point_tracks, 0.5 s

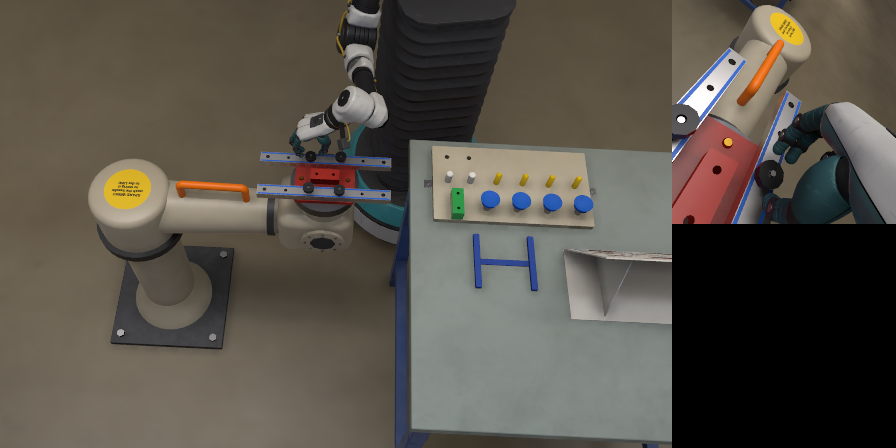R -64 -191 1917, -2 47 88, -100 -7 1, 37, tips 13 21 124, 24 73 125, 6 73 125, -10 41 61, -22 40 55. Base. Camera 2524, 2 -47 -88
0: (310.2, 123.5, 1.812)
1: (321.3, 151.3, 1.917)
2: (299.8, 149.8, 1.918)
3: (0.013, 0.021, 0.124)
4: (0.024, 0.073, 0.125)
5: (0.006, 0.073, 0.125)
6: (-0.010, 0.041, 0.061)
7: (-0.022, 0.040, 0.055)
base: (0.000, 0.000, 0.000)

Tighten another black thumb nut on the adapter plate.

0: (316.9, 119.3, 1.796)
1: (325.1, 141.2, 1.910)
2: (308.5, 152.5, 1.892)
3: (0.015, 0.021, 0.124)
5: (0.007, 0.072, 0.125)
6: (-0.010, 0.040, 0.065)
7: (-0.021, 0.039, 0.059)
